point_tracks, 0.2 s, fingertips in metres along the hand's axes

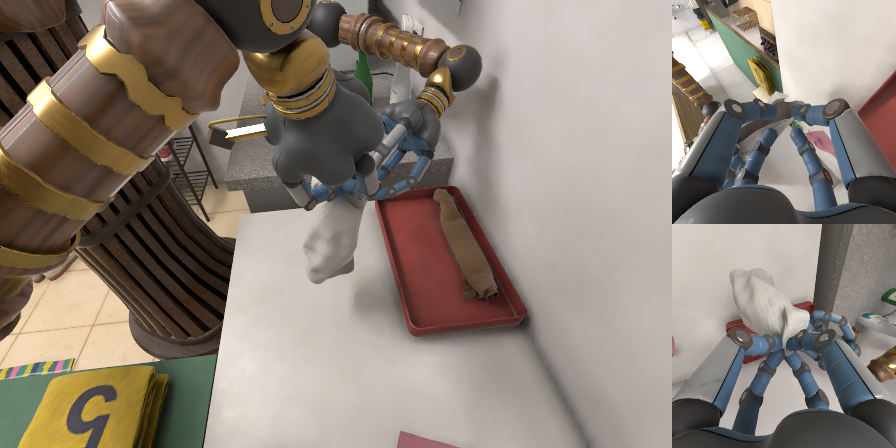R 12 -62 447, 23 31 92, 65 -75 9, 9, tips 0 -15 175, 15 1 174, -1 14 174, -10 -1 173. L 63 -81 603, -63 78 0, 17 13 98, 36, tips 0 28 179, 28 0 178, 0 -28 178, -28 0 179. Base. Camera 1419, -5 -68 -74
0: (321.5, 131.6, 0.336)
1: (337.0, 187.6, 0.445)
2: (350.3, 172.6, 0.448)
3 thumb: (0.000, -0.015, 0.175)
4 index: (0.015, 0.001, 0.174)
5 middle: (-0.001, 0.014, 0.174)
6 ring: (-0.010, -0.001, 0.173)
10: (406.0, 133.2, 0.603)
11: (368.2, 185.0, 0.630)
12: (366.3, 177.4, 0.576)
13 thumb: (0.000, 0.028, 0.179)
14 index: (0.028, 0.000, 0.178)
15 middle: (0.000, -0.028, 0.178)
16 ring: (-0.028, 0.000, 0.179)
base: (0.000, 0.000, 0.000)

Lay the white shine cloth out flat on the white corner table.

0: (321.4, 131.5, 0.336)
1: (339.1, 185.2, 0.446)
2: (348.1, 174.9, 0.447)
3 thumb: (0.000, -0.003, 0.168)
4 index: (-0.004, 0.000, 0.163)
5 middle: (0.000, -0.005, 0.162)
6 ring: (0.004, 0.000, 0.163)
10: (404.5, 140.7, 0.607)
11: (365.6, 190.6, 0.637)
12: (365.5, 185.7, 0.581)
13 thumb: (0.000, 0.027, 0.179)
14 index: (0.028, 0.000, 0.179)
15 middle: (0.000, -0.028, 0.179)
16 ring: (-0.028, 0.000, 0.178)
